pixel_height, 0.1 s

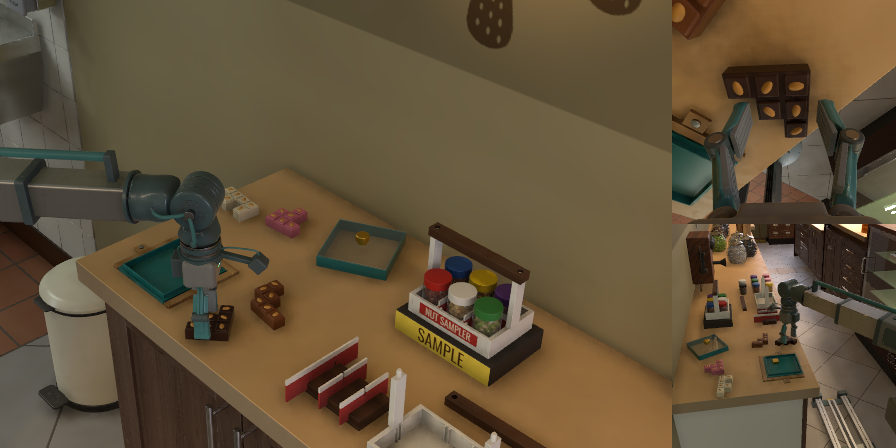R -193 995 1245, 0 100 0, -6 0 -100, 61. Base. Camera 1023, 1 54 84, 100 -2 0

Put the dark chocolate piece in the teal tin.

R205317028500500500480
